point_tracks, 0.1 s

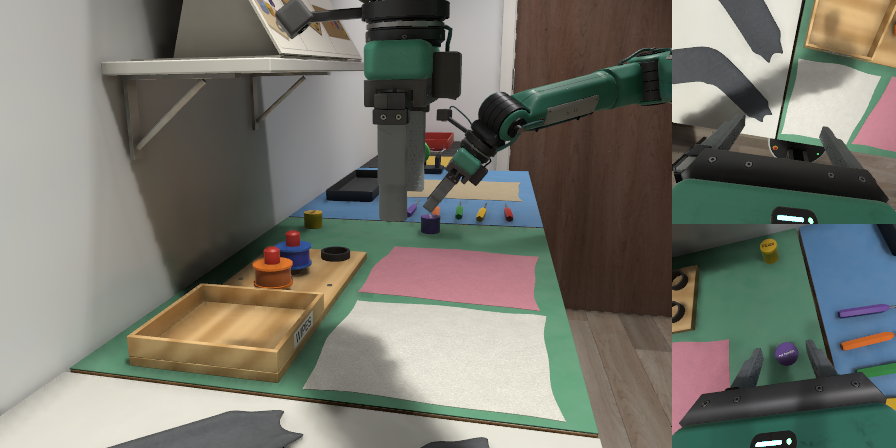R 191 -45 1189, -58 74 34, 26 -23 94, 63. L 58 -29 516, 2 97 24, 24 -24 94, 110. Base. Camera 313, -2 -97 -24
0: (471.4, 152.6, 1.148)
1: (429.4, 204.4, 1.150)
2: (433.9, 196.1, 1.228)
10: (404.0, 43.2, 0.487)
11: (412.4, 176.3, 0.577)
12: (391.2, 205.2, 0.455)
base: (0.000, 0.000, 0.000)

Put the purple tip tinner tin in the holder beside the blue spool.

0: (468.1, 166.6, 1.156)
1: (426.5, 218.1, 1.159)
2: (431.1, 209.0, 1.237)
10: (403.4, 43.6, 0.487)
11: (411.8, 176.7, 0.578)
12: (390.5, 205.7, 0.456)
